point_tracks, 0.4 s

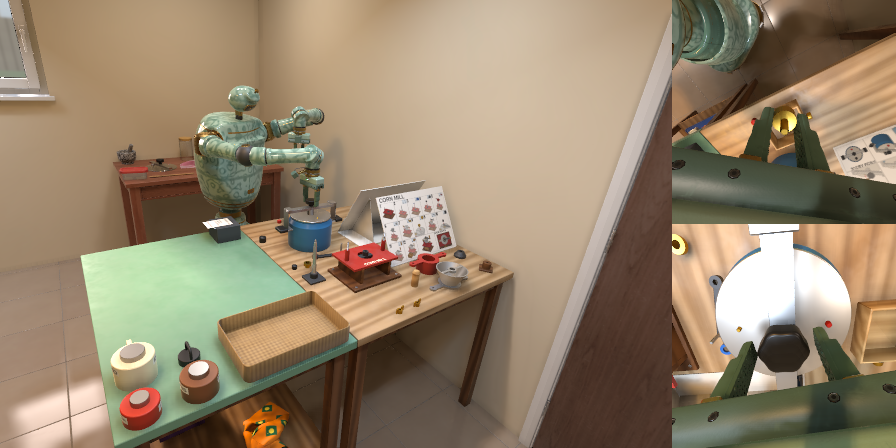R -111 -99 1693, -7 92 39, -69 -33 65, 62. L -198 -362 2026, -6 92 39, 99 9 -6, 24. Base. Camera 782, 6 -92 -39
0: (311.1, 174.6, 1.645)
1: (316.0, 203.4, 1.666)
2: (304.1, 198.0, 1.719)
10: (298.4, 132.3, 1.980)
11: (301.9, 155.5, 2.025)
12: (293.8, 154.8, 2.028)
base: (0.000, 0.000, 0.000)

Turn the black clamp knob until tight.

0: (311.1, 174.6, 1.646)
1: (319.2, 200.8, 1.698)
2: (300.7, 200.4, 1.688)
10: (298.4, 132.3, 1.980)
11: (299.7, 155.3, 2.026)
12: (295.9, 155.0, 2.027)
